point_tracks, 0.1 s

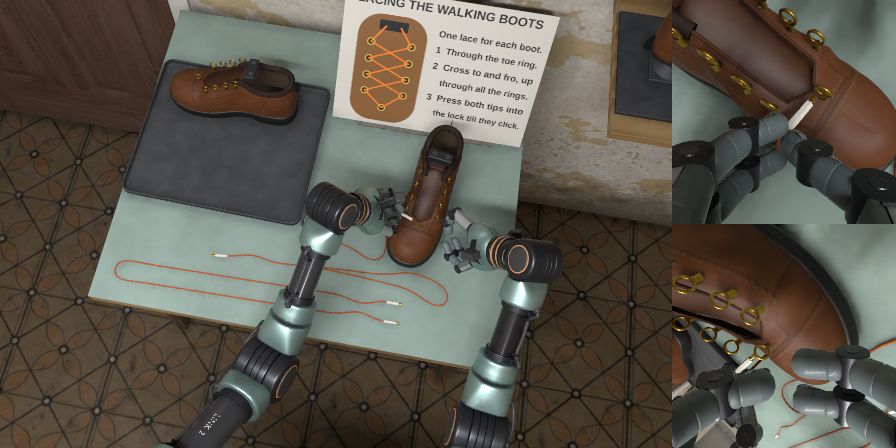R 213 24 1352, -47 -16 87, 23 93 29, 9, tips 0 -14 129, 12 12 130, -12 12 131. L 116 -21 1383, 52 3 85, 21 97 -16, 0, tips 0 6 147, 12 -6 148, -12 -5 148. Base. Camera 2144, 1 -36 -93
0: (486.8, 246.9, 1.248)
1: (444.2, 228.5, 1.348)
2: (447.0, 242.2, 1.356)
3: (0.000, -0.014, 0.129)
4: (0.012, 0.012, 0.130)
5: (-0.012, 0.012, 0.131)
10: (364.2, 209.6, 1.281)
11: (394.8, 217.4, 1.381)
12: (392.6, 207.6, 1.385)
13: (0.000, 0.006, 0.147)
14: (0.012, -0.006, 0.148)
15: (-0.012, -0.005, 0.148)
base: (0.000, 0.000, 0.000)

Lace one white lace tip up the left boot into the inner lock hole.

0: (486.8, 246.8, 1.248)
1: (444.2, 228.6, 1.348)
2: (447.0, 242.2, 1.356)
3: (0.000, -0.013, 0.129)
10: (363.3, 209.9, 1.282)
11: (394.7, 217.9, 1.382)
12: (392.4, 207.9, 1.385)
13: (0.000, -0.002, 0.143)
14: (0.012, 0.001, 0.145)
15: (-0.012, 0.001, 0.145)
base: (0.000, 0.000, -0.001)
